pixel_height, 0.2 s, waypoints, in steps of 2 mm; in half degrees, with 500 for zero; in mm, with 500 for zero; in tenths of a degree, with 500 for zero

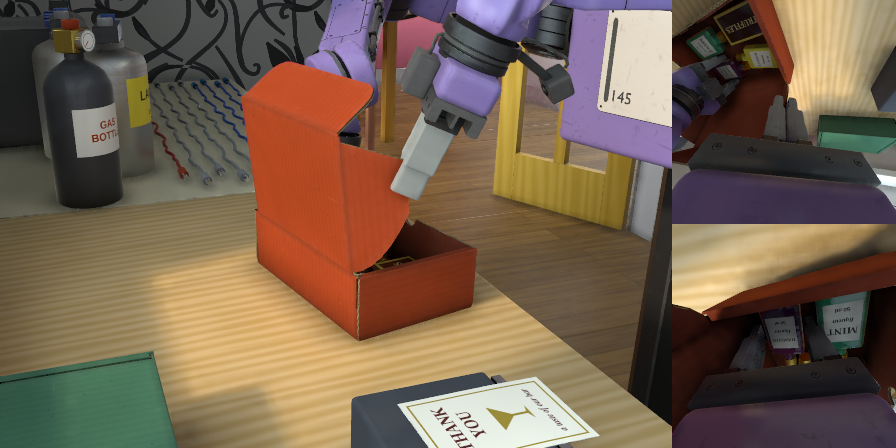R -30 363 851, -17 98 -9, 87 20 45, 56. L 69 216 678, -39 92 11, -1 12 -99, 6. Base. Camera 1119, 0 36 93, 100 0 0

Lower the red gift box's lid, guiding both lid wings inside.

R309246381500500500500 L408178452500500500494 B500500500
